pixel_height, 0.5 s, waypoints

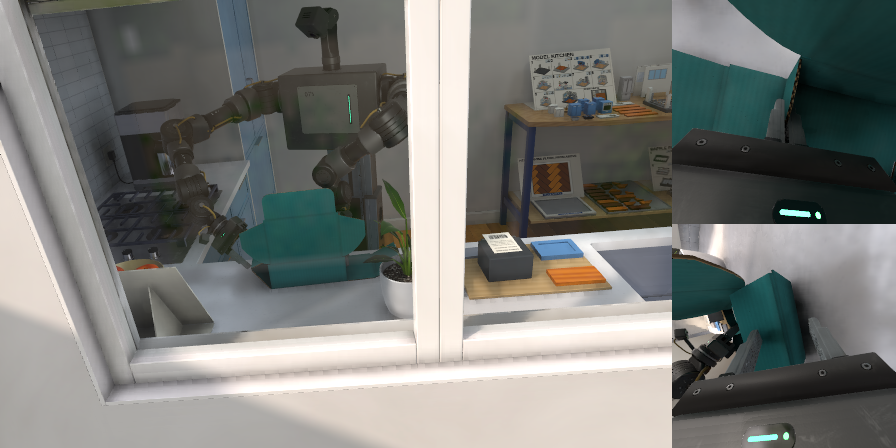R -313 704 1288, 71 64 -31, -68 73 -3, 65. L -43 743 1275, 3 87 -50, -100 0 -7, 2. Base. Camera 779, -4 43 90, 100 9 0

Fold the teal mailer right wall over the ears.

R270254073499500522492 L344264028500500500498 B500500500
